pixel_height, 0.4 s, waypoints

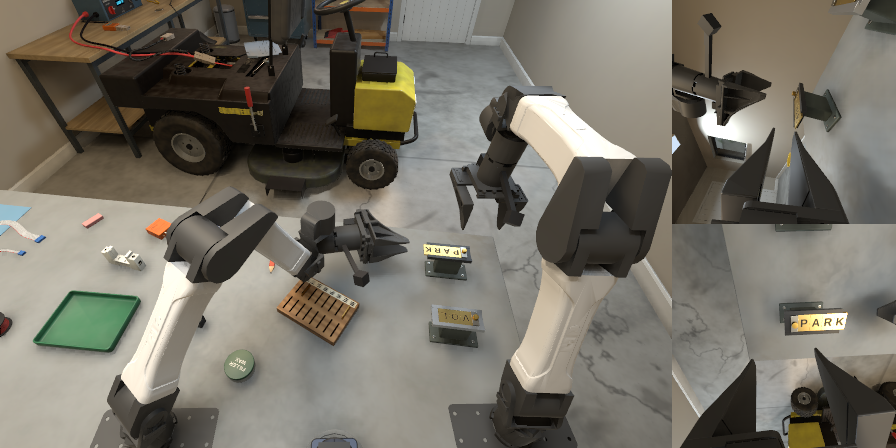R 304 501 479, -3 100 5, -100 -3 -4, 75. L 144 549 461, 98 3 18, -1 100 -8, 24. Camera 646, 0 72 69, 100 0 0

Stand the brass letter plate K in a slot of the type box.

R481224144500500500500 L407244101502501496500
